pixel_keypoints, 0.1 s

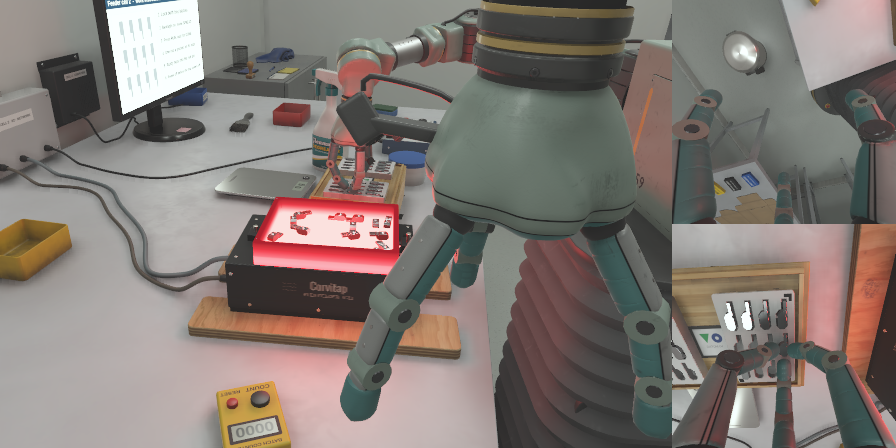R 32 -83 1079, -4 89 46, -70 30 -65, 11, tips 0 -14 147, 12 7 147, -12 7 147. L 85 69 294, -2 89 45, 5 -44 89, 142, tips 0 82 147, 71 -41 147, -71 -41 147. Base. Camera 517, 2 -89 -45

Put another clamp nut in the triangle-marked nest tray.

R518352499521433501508440497t500498500i504502501m497501501 B500500500
